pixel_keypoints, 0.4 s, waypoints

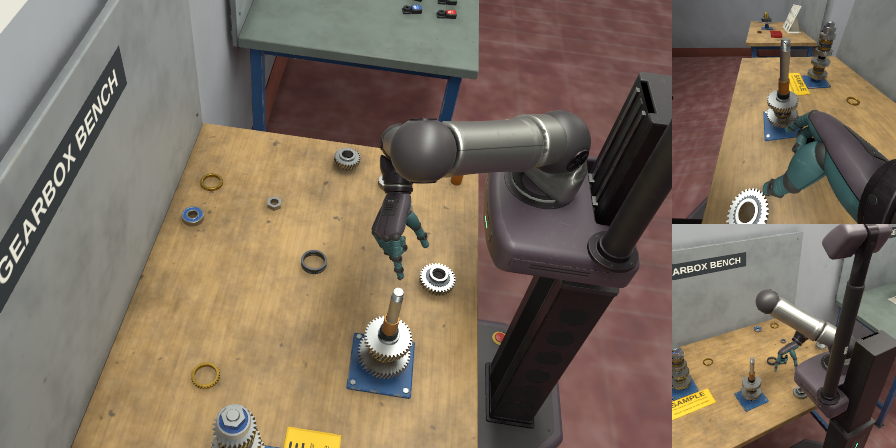R 156 70 1383, 39 80 46, -57 60 -56, 59, tips 15 -4 124, 15 97 126, 6 44 74, -10 41 65, -21 39 60. Base. Camera 1236, 6 -65 -76

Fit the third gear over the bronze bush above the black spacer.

R570497567595538570586573572t500500500m500500500r500499501l500500500
